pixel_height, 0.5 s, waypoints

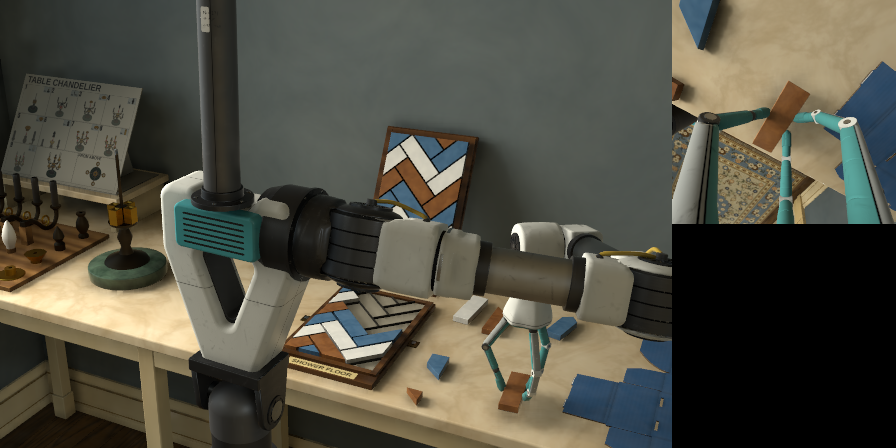R 341 878 1324, -1 100 0, 93 1 -37, 35, tips 0 -30 199, 15 14 198, -16 14 197. Base. Camera 916, 0 38 92, 100 0 0

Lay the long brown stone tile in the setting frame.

R463348061498473507485t500514497i496489497m505490497 B500500500
